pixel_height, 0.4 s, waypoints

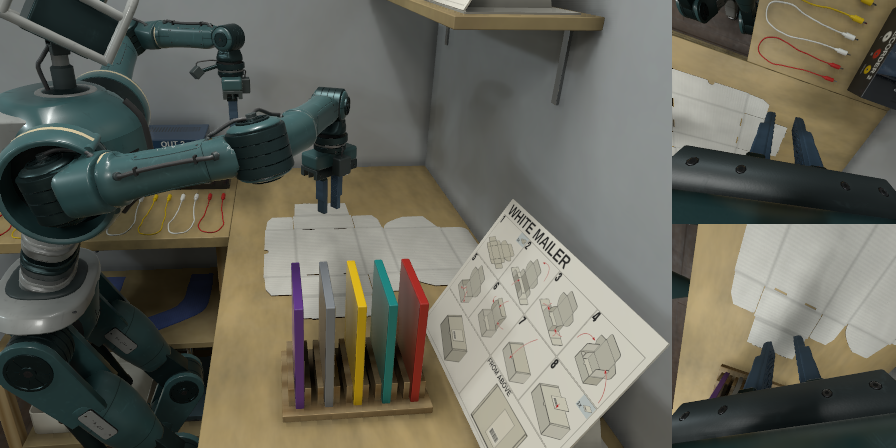R -6 469 1046, 0 100 0, 72 0 70, 26. L -254 399 1392, 0 100 0, -20 0 98, 23. Base. Camera 664, 1 44 90, 100 -2 0

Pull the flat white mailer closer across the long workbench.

R340221162500552500474 L233122264500500500478 B500500500
